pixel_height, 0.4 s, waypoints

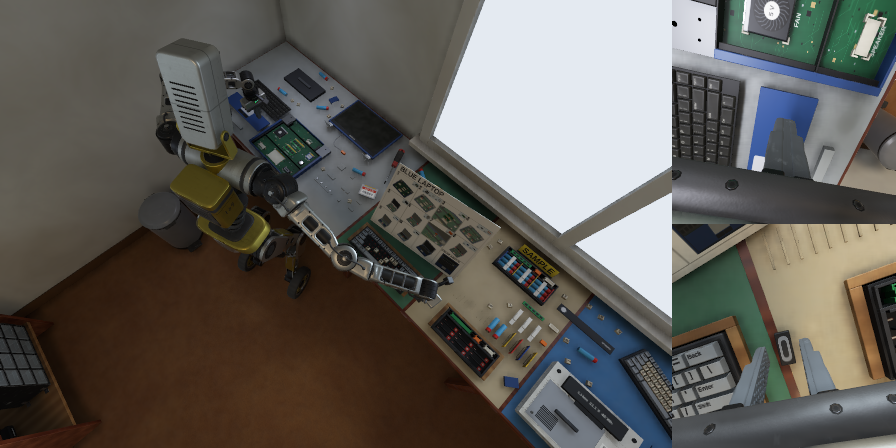R 313 1231 259, 20 97 14, 58 0 -82, 33. L -407 1189 1124, 0 100 0, -75 0 -66, 0. Base. Camera 1268, -2 91 41, 100 2 0

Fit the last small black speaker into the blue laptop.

R422294017500498500500 L258114078 B500500500
